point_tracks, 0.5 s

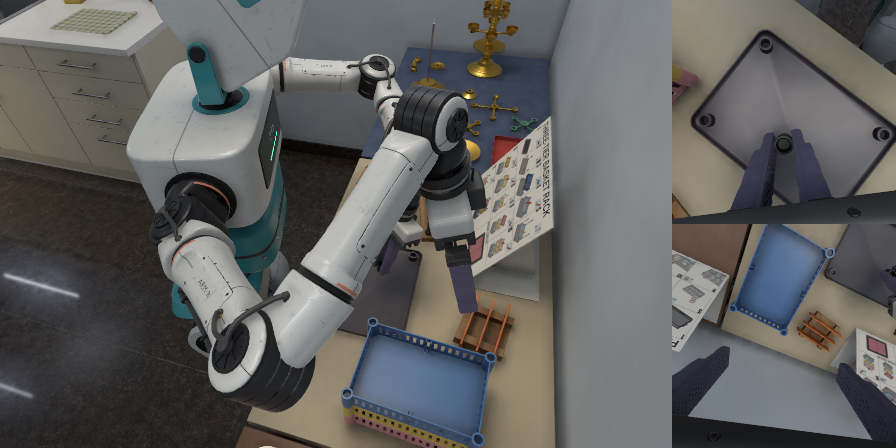R 179 58 643, 31 65 69, 3 -74 68, 128. L 111 101 1083, -17 75 64, -48 -63 61, 20. Base. Camera 969, -5 -68 -73
0: (447.1, 206.9, 0.560)
1: (467.2, 306.8, 0.593)
2: (450.7, 224.9, 0.693)
10: (392.9, 227.9, 1.007)
11: (376.0, 259.0, 1.095)
12: (384.9, 270.1, 1.071)
base: (0.000, 0.000, 0.000)

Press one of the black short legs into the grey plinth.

0: (447.1, 206.7, 0.560)
1: (467.3, 306.5, 0.593)
2: (450.7, 224.7, 0.693)
10: (403.9, 271.0, 0.945)
11: (388.8, 305.8, 1.023)
12: (395.0, 311.4, 1.012)
